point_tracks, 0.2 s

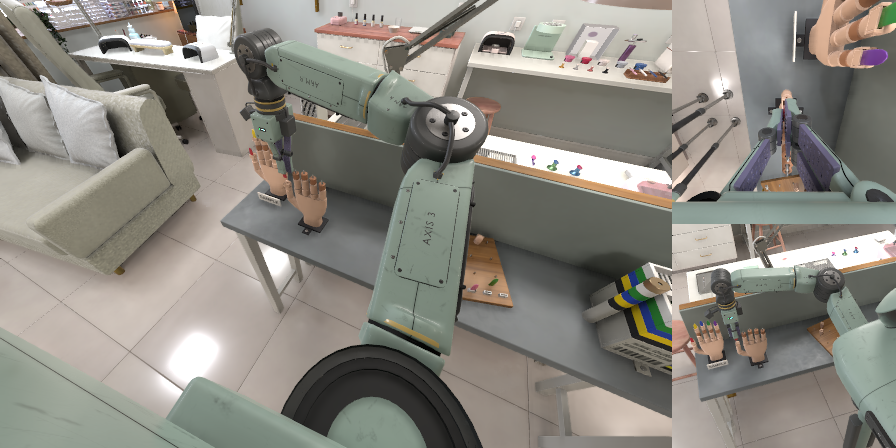R -137 -149 627, 0 66 75, 44 -68 59, 1. Base. Camera 566, 0 -66 -75
0: (273.1, 120.2, 0.537)
1: (279.8, 167.8, 0.621)
2: (284.5, 163.4, 0.634)
base: (0.000, 0.000, 0.000)

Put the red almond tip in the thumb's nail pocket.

0: (274.9, 127.0, 0.548)
1: (281.3, 172.6, 0.632)
2: (285.6, 168.5, 0.644)
